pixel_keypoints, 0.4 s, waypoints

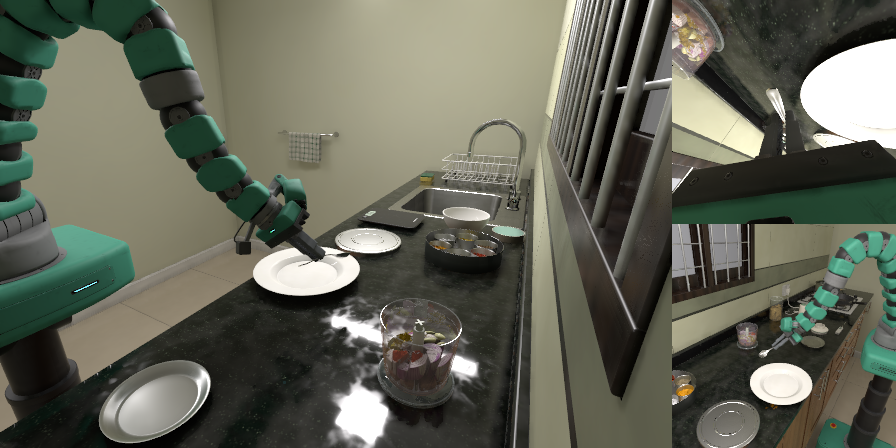R -40 63 699, 71 62 34, -63 35 69, 6. Camera 417, -1 -94 -34

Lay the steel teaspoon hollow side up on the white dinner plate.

R435506592472547635466546627
